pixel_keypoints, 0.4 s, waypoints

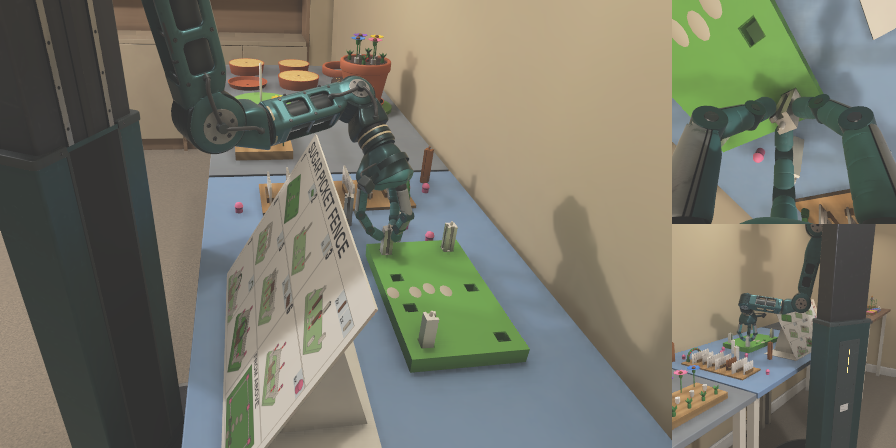R 96 13 938, 11 92 38, -60 -25 76, 20, tips 0 -17 153, 15 9 152, -17 10 153. Base. Camera 559, 5 -86 -51

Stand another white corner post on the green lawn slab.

R547406494562507489542497500t500490500i508505500m492504500 B500500500
